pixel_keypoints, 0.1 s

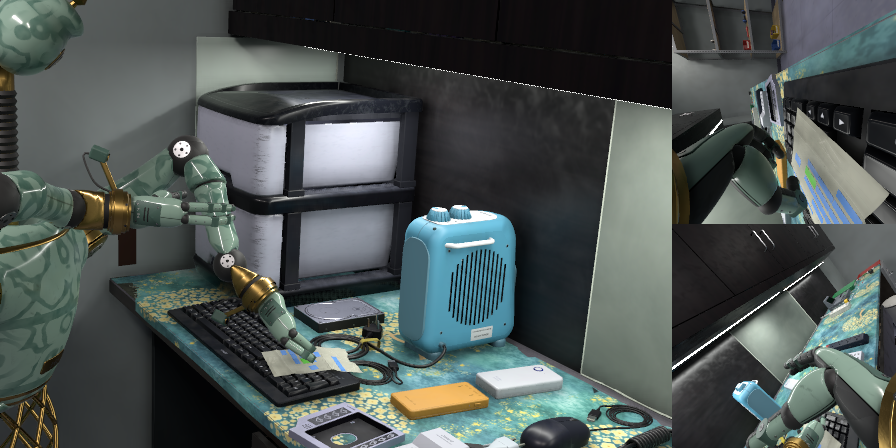R -196 -31 1380, 60 -14 79, 79 27 -56, 81, tips 13 -10 103, 18 89 104, 3 90 105. L -40 215 1512, 65 65 38, -30 -24 92, 17, tips 15 -18 91, 14 -58 91, 5 -37 63. Camera 630, 5 -97 -25

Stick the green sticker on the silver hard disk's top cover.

R308483500345455500393480500 L423622508470683506475694510t500496500i500501500m500500500
